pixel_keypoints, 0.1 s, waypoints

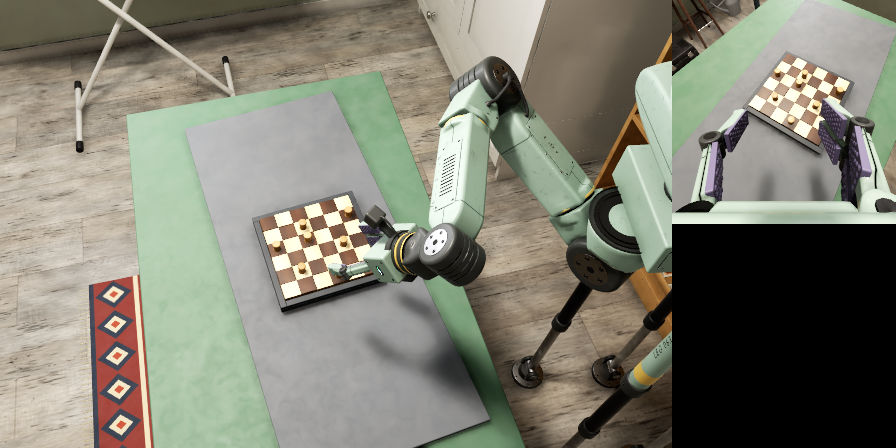R 30 46 1128, -53 1 85, 65 -63 42, 80. Base. Camera 1163, -1 -55 -83

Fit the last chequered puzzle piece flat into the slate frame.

done
